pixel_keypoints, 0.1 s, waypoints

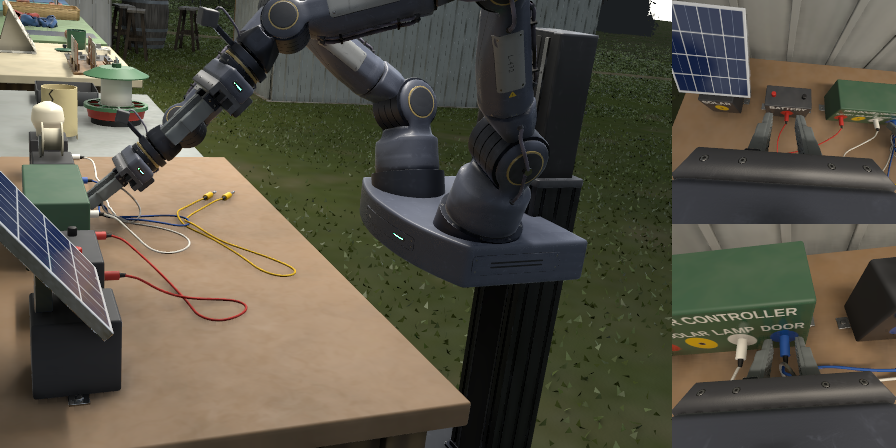R -461 -48 1474, -77 63 -10, -37 -32 87, 30. L -231 -132 1110, -72 69 -5, -37 -31 88, 30. Base. Camera 502, 9 -95 -30

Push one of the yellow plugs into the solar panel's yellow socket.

R333369511 L406300560346373565346379564 B501500500
